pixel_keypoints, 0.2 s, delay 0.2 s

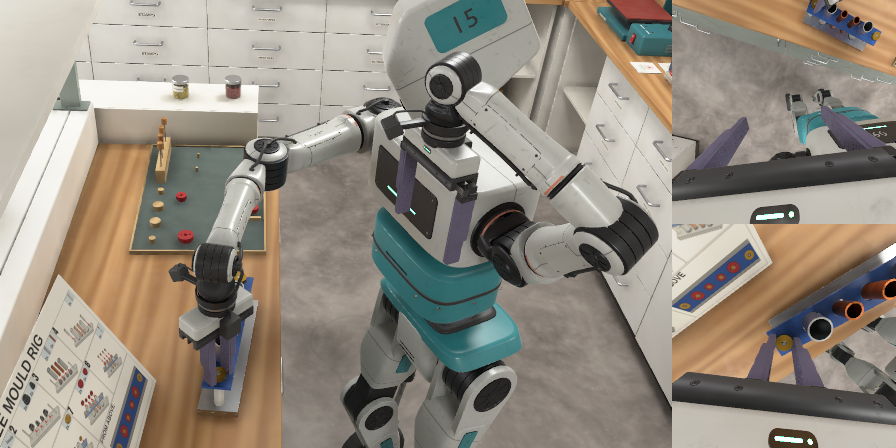R -214 269 1400, -7 80 60, 67 -41 62, 29. L 141 8 1201, -7 80 60, -47 -56 69, 128. Base. Camera 1169, 7 -80 -60

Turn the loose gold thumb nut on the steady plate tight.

R380649499371717511392721488 L600410500 B500500500
